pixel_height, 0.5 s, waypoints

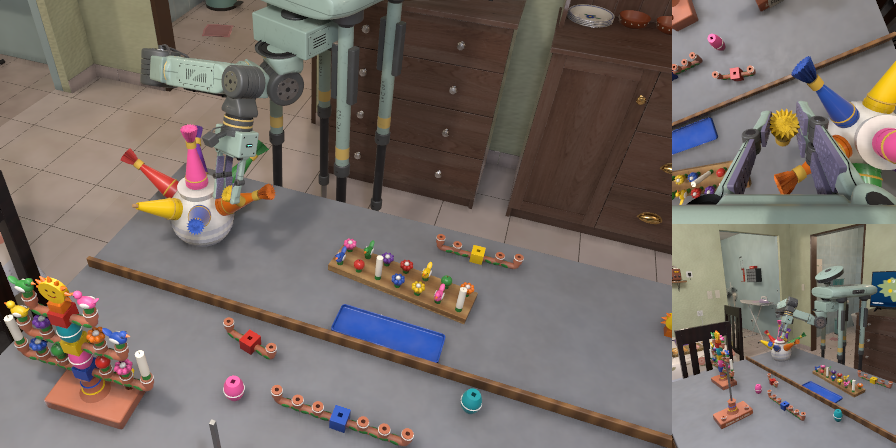R -213 835 1042, -16 92 -36, -76 12 64, 30. Base. Camera 1085, 2 66 75, 100 -3 0

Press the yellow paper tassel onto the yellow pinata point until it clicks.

R228192250500500500496 B506486500
